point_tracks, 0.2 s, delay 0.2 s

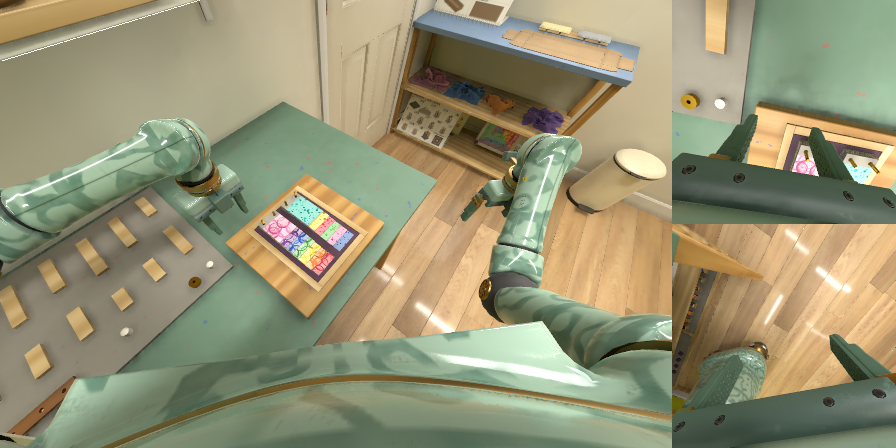R 415 -27 619, 0 52 86, 99 -9 6, 110. L -247 -13 525, 0 51 86, 63 -67 40, 65. Base. Camera 532, 0 -51 -86
0: (515.1, 184.5, 0.516)
1: (462.5, 215.4, 0.615)
2: (507.5, 211.1, 0.623)
10: (203.8, 183.3, 0.422)
11: (243.8, 205.8, 0.542)
12: (214.2, 229.7, 0.508)
base: (0.000, 0.000, 0.000)

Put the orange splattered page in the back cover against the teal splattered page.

0: (515.3, 184.4, 0.516)
1: (462.7, 215.3, 0.615)
2: (507.7, 211.1, 0.622)
10: (149.6, 188.0, 0.424)
11: (201.2, 209.4, 0.544)
12: (168.9, 233.4, 0.510)
